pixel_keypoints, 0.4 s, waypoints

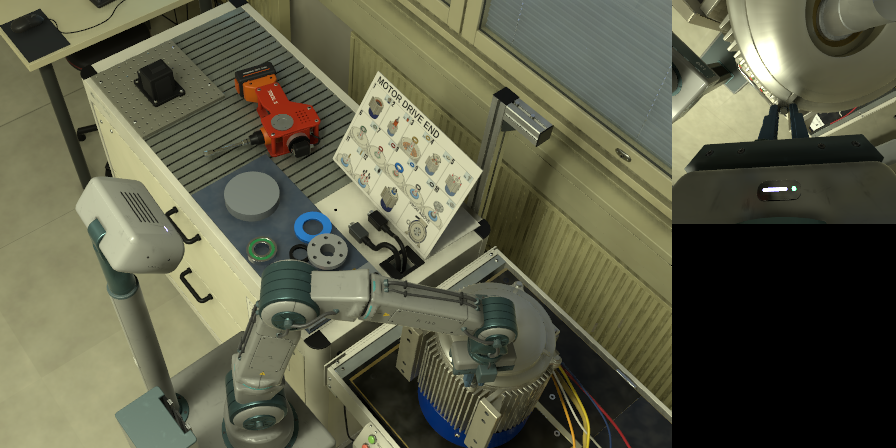R 265 297 1579, -2 59 81, 99 -7 8, 16. Base. Camera 1798, 2 -59 -81

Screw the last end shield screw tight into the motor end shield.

R647686500632734499640725502 B500500500
